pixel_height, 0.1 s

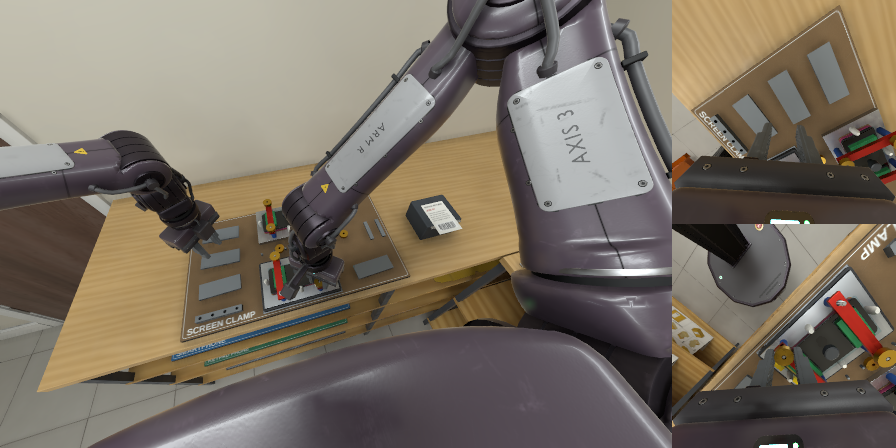R -41 540 216, 0 100 0, -91 0 41, 27. L -322 503 292, 0 100 0, 36 0 93, 34. Base. Camera 621, 0 81 59, 100 0 0

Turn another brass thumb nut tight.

R319280082500517500474 L210246118 B500500500
